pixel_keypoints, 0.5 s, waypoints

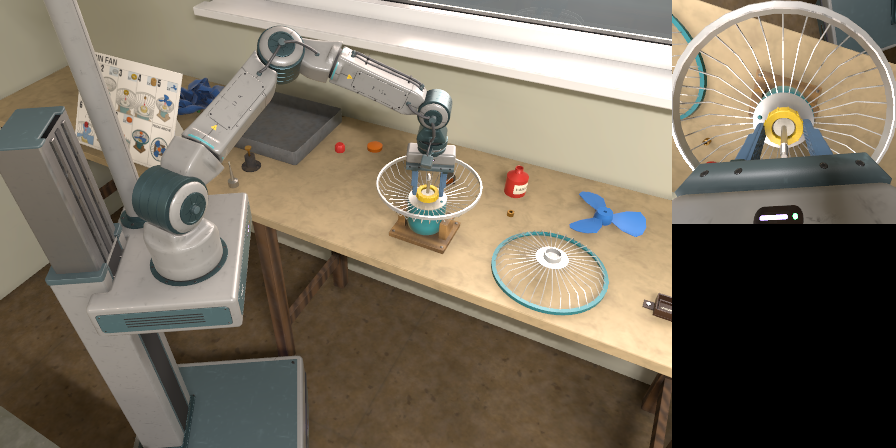R 225 -83 1355, 4 74 67, -98 -8 16, 53. Base. Camera 1753, -5 -75 -66

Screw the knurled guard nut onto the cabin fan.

R594387500603451497578444503 B500500500
